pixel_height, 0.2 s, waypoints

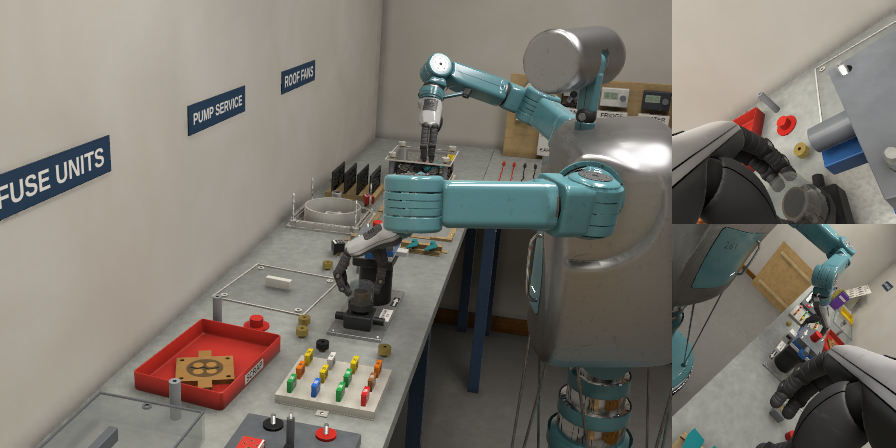R 249 446 1898, 0 100 0, -26 0 -97, 34, tips 15 22 124, 24 71 125, 6 71 125. L 75 609 1429, 0 100 0, 99 0 13, 41, tips 16 -19 125, 24 -74 126, 7 -75 125. Base. Camera 699, 1 32 95, 100 -4 0

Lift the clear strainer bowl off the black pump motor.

R428152257500500500502t500498500i500502500m500502500 L361284096499499500486t502481496i499510498m500510497 B500500500
